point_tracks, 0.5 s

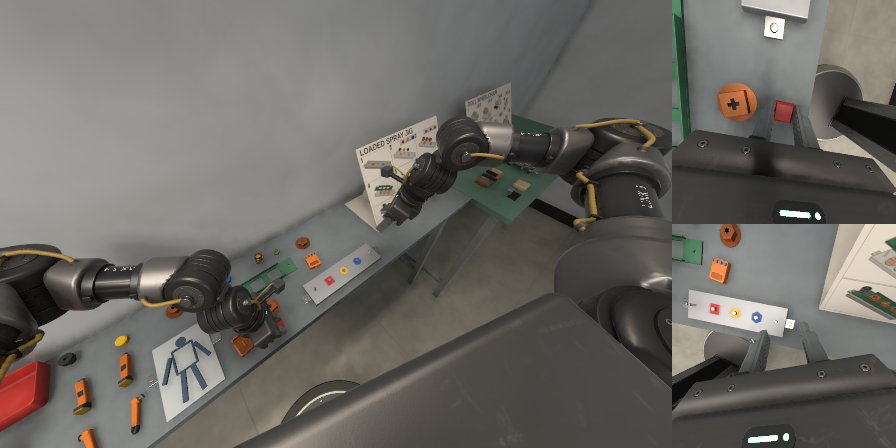R 140 -7 653, -33 49 81, 48 -65 59, 42. L -149 265 587, 26 51 82, 55 62 -56, 25. Base. Camera 631, 0 -67 -74
0: (407.5, 196.7, 0.556)
1: (379.2, 227.8, 0.634)
2: (386.7, 214.1, 0.671)
10: (252.3, 316.4, 0.489)
11: (281.7, 332.0, 0.574)
12: (274.7, 316.9, 0.599)
base: (0.000, 0.000, 0.000)

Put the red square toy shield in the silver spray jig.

0: (407.5, 196.7, 0.556)
1: (379.2, 227.8, 0.634)
2: (386.7, 214.0, 0.671)
10: (267.6, 289.9, 0.473)
11: (293.0, 305.4, 0.567)
12: (289.4, 298.9, 0.578)
